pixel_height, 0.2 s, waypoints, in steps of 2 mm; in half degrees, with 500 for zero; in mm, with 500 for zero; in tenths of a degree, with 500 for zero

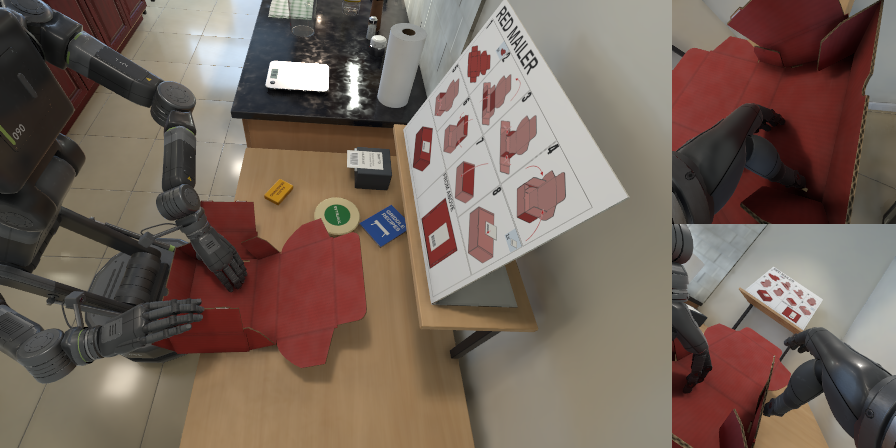R -256 694 230, 77 59 25, 55 -81 19, 96, tips 13 -10 123, 21 104 125, 4 106 125, -12 107 122, -28 104 102. L -245 832 396, 1 100 -1, -73 1 68, 94, tips 16 7 124, 21 -98 126, 4 -105 124, -13 -101 122, -28 -100 104. Base. Camera 1647, 6 82 56, 100 -7 0

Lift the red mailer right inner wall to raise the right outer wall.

R172345475499498506500t506500501i501502499m500500501r500500500l500500500 L220274400503500502485t499490502i500503501m500504502r500501500l500499500 B500500500
